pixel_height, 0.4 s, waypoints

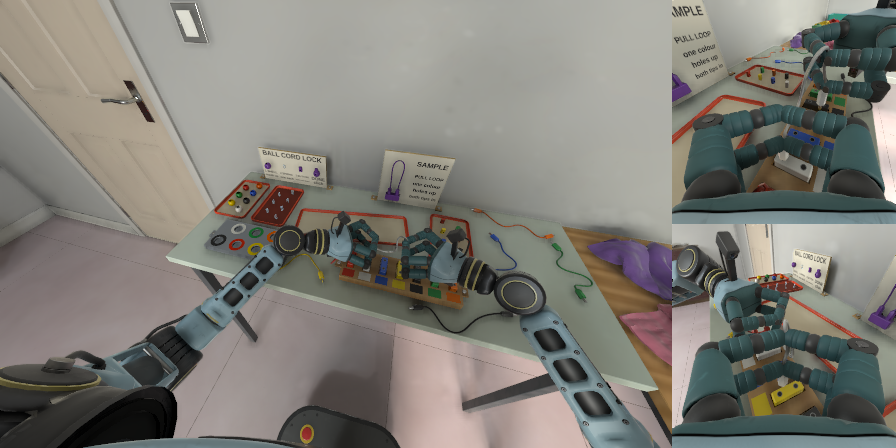R 148 403 327, -73 24 64, 66 0 75, 0, tips 19 -5 109, 19 7 109, -19 4 109, -19 -7 108. L 105 432 358, 96 25 16, 16 0 -99, 0, tips 19 3 109, 19 -6 111, -19 -5 110, -19 6 110. Base. Camera 514, 0 71 70, 100 0 0

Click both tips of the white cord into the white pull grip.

R399245111t500507495i500490493m500491493r500509493 L377247068500500500501t500486488i500521479m500520480r500480480 B500500500
